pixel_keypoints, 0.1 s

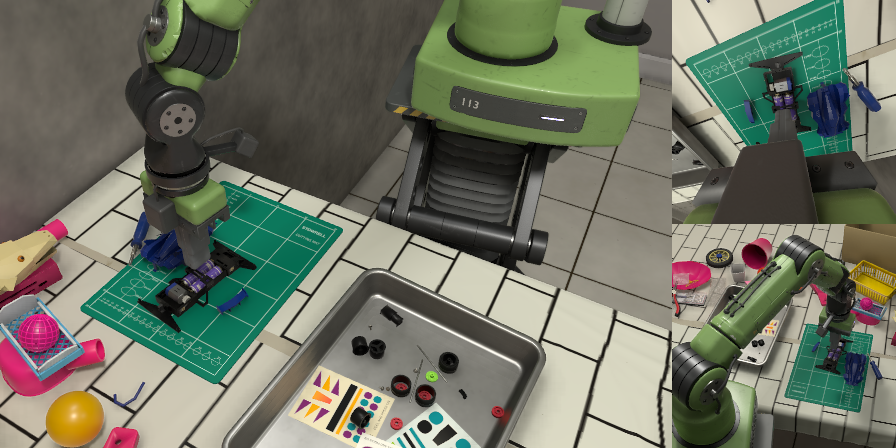R -176 38 791, -1 72 69, -78 -44 45, 0. Camera 630, 1 -73 -69

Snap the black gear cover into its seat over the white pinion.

R383422472410551463379519486
